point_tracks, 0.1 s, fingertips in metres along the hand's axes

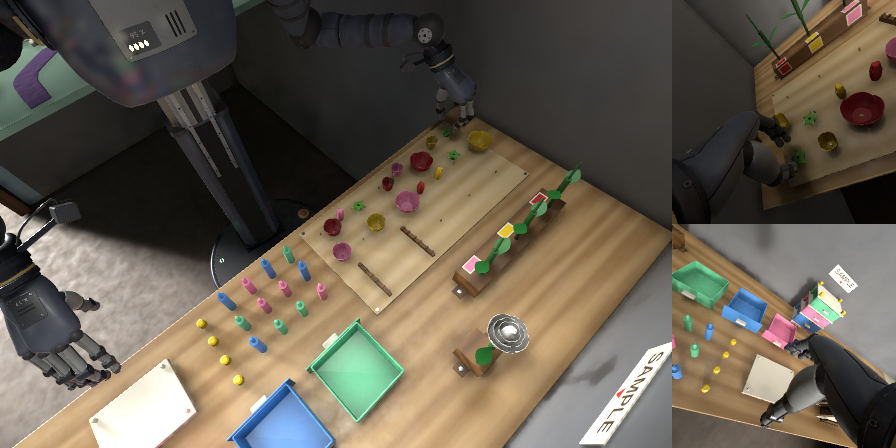R -365 174 557, 10 51 85, 54 70 -48, 96, tips 15 -12 123, 21 106 124, 4 106 125, -13 107 122, -28 104 102. L 296 -271 931, 10 51 85, -73 -54 41, 31, tips 14 -24 124, 23 -70 125, 6 -70 126, -10 -40 66, -22 -39 59. Base. Camera 742, -10 -51 -85
0: (37.7, 311.6, 0.454)
1: (92.0, 304.9, 0.584)
2: (108.6, 368.3, 0.529)
3 thumb: (0.015, -0.012, 0.123)
4 index: (0.021, 0.106, 0.124)
5 middle: (0.004, 0.106, 0.125)
6 ring: (-0.013, 0.107, 0.122)
7 little: (-0.028, 0.104, 0.102)
10: (457.8, 78.8, 0.829)
11: (440.6, 114.3, 0.942)
12: (457.7, 122.6, 0.920)
13 thumb: (0.014, -0.024, 0.124)
14 index: (0.023, -0.070, 0.125)
15 middle: (0.006, -0.070, 0.126)
16 ring: (-0.010, -0.040, 0.066)
17 little: (-0.022, -0.039, 0.059)
base: (0.000, 0.000, 0.000)

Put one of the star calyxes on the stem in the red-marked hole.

10: (457.2, 82.3, 0.836)
11: (440.2, 117.1, 0.949)
12: (457.1, 125.4, 0.928)
17 little: (-0.021, -0.039, 0.059)
